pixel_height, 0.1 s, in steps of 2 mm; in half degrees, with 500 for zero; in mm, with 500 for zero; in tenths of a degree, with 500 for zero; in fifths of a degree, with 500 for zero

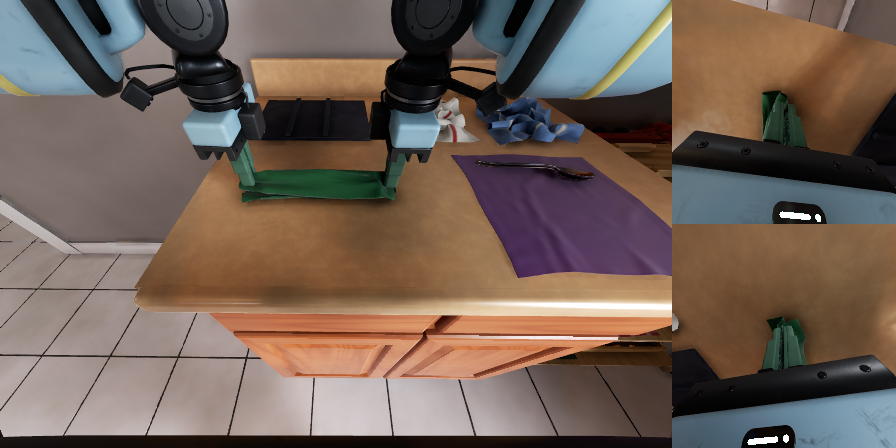R 90 224 299, 0 100 9, -3 9 -100, 3. L -146 226 306, -2 100 9, 5 -9 100, 4. Base. Head 0 49. Camera 1159, 0 75 66, 100 0 0

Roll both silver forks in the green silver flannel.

R390179467516500499502 L246177467517500499501 B500500500 E501500
